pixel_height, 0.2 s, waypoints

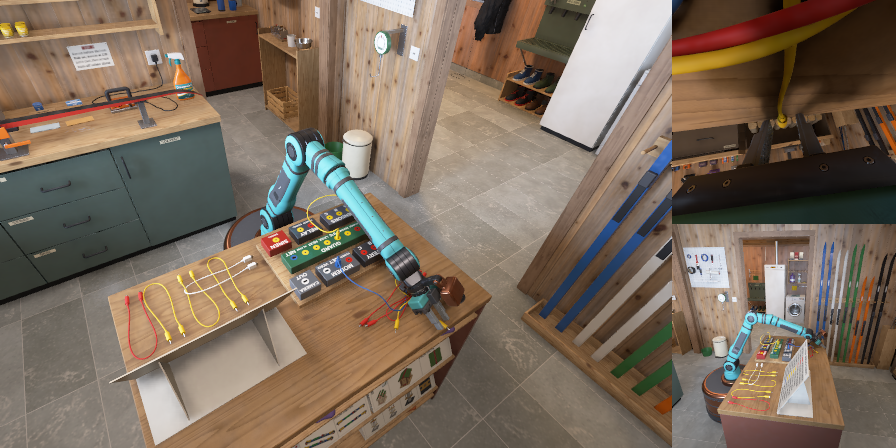R 372 962 620, 60 65 -46, 61 0 79, 33. Base. Camera 979, 3 67 74, 100 -4 0

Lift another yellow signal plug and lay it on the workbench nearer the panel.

R441320016500500500467 B500500500
